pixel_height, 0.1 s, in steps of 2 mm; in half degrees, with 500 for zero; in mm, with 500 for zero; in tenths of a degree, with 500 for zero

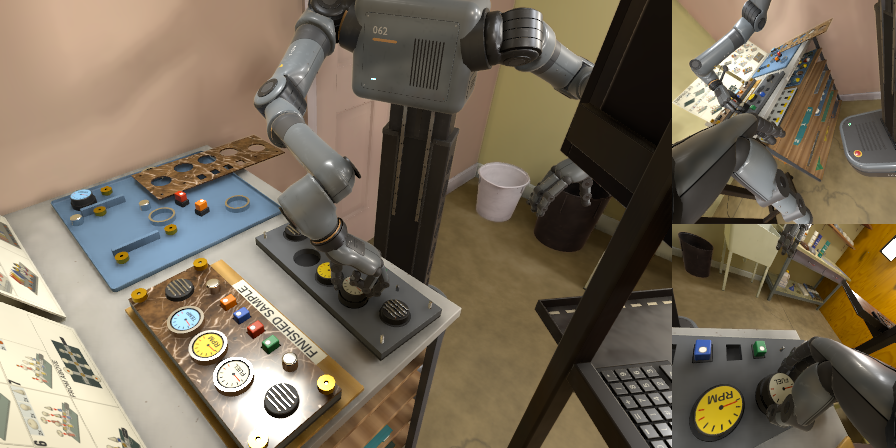R 45 596 602, -8 99 6, 100 9 -4, 42, tips 17 16 124, 26 75 125, 6 75 125, -14 43 56. L 497 531 799, 0 100 0, 100 0 8, 96, tips 17 13 122, 29 -106 123, 6 -107 125, -18 -107 121. Base. Camera 1533, 1 60 80, 100 -1 0

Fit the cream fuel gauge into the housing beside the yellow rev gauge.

R355286467499500499486t502519497i499491499m500491497r500500500 L559201501 B500500500
